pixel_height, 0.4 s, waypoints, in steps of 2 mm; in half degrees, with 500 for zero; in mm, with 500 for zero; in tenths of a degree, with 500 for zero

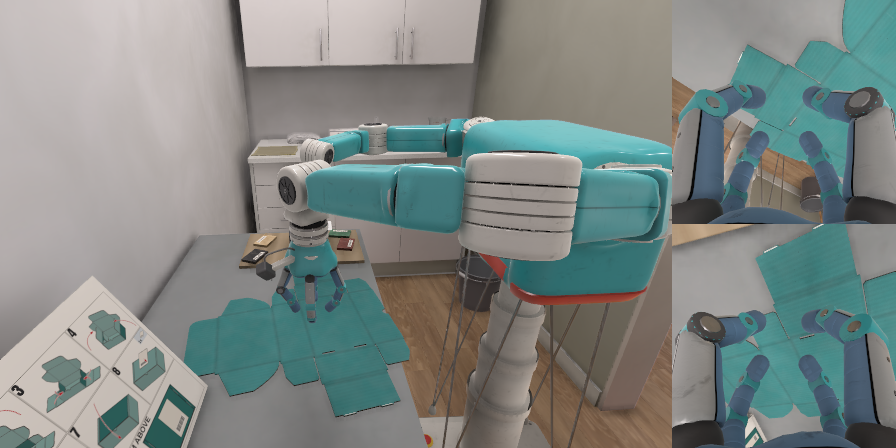R -82 408 912, -15 99 -1, 59 8 -80, 40, tips 0 -27 123, 27 0 123, 0 27 123, -27 0 123. L -45 369 505, 0 100 0, -100 0 -2, 41, tips 0 28 123, 27 0 123, 0 -27 123, -27 0 123. Base. Camera 1374, -1 40 92, 100 1 0

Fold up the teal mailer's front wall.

R295242464500480505501t500500500i501500500m500501500r499500500 L310335473500448500501t500500500i501500500m500499501r499500500 B500500500
